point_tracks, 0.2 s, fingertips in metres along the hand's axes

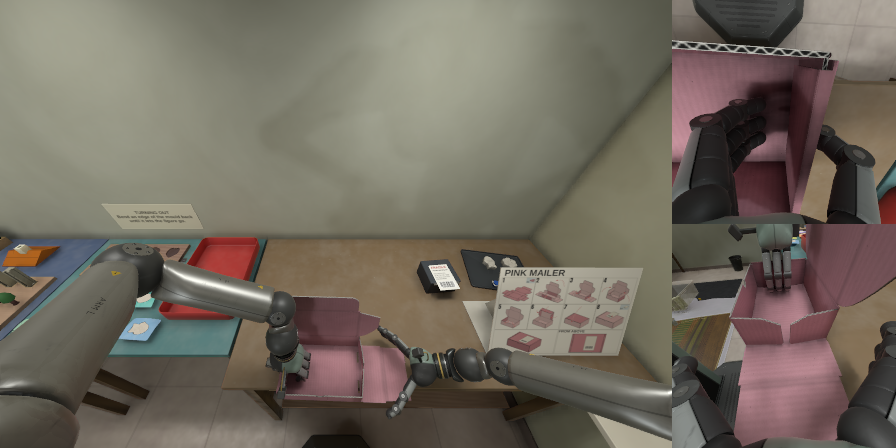R 131 416 648, -92 24 30, 7 -67 74, 126, tips 0 -102 125, 23 101 130, 0 102 129, -23 102 129. L -140 441 683, -6 75 66, -100 -8 0, 44, tips 0 34 145, 23 -29 145, 0 -28 145, -23 -28 145. Base. Head 0 41. Camera 803, 0 -75 -66
0: (423.7, 365.0, 0.612)
1: (382.6, 398.3, 0.595)
2: (378.6, 340.1, 0.702)
3 thumb: (0.000, -0.102, 0.125)
4 index: (0.023, 0.101, 0.130)
5 middle: (0.000, 0.102, 0.129)
6 ring: (-0.023, 0.102, 0.129)
10: (285.5, 353.3, 0.604)
11: (278.5, 367.0, 0.683)
12: (299.5, 368.5, 0.683)
13 thumb: (0.000, 0.034, 0.145)
14 index: (0.023, -0.029, 0.145)
15 middle: (0.000, -0.028, 0.145)
16 ring: (-0.023, -0.028, 0.145)
base: (0.000, 0.000, 0.000)
head: (0.000, 0.722)

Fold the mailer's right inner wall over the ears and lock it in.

0: (423.5, 364.6, 0.613)
1: (382.5, 397.9, 0.596)
2: (378.4, 339.8, 0.703)
4 index: (0.023, 0.102, 0.128)
10: (286.0, 354.5, 0.609)
11: (277.2, 367.9, 0.688)
12: (300.4, 369.7, 0.689)
14 index: (0.023, -0.035, 0.147)
15 middle: (0.000, -0.034, 0.147)
16 ring: (-0.023, -0.035, 0.147)
head: (0.000, 0.724)
